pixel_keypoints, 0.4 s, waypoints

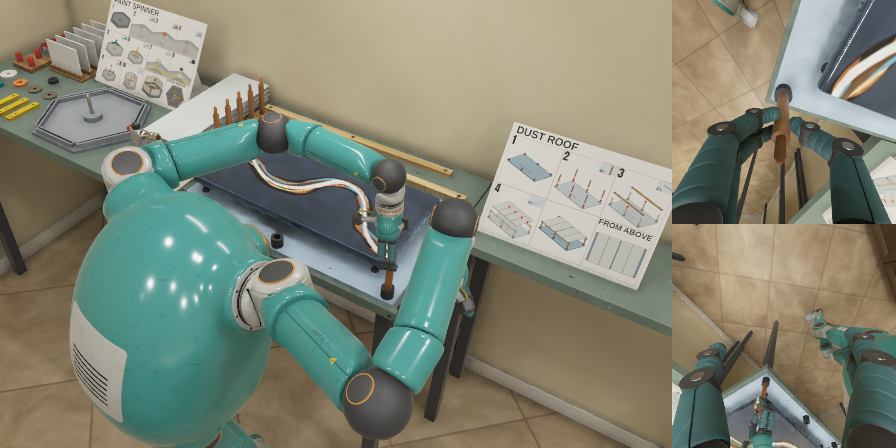R 172 173 1132, -3 76 65, -91 25 -34, 126, tips 0 -75 146, 12 74 147, -12 74 147. L 124 83 1464, 7 77 63, 27 -62 73, 9, tips 0 13 145, 12 -12 146, -12 -13 146. Base. Camera 2000, 3 -76 -65

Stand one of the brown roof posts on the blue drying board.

R606573500i500500500m500499500 L552492500555545503552562498t500505500i500494500m500495500 B500500500
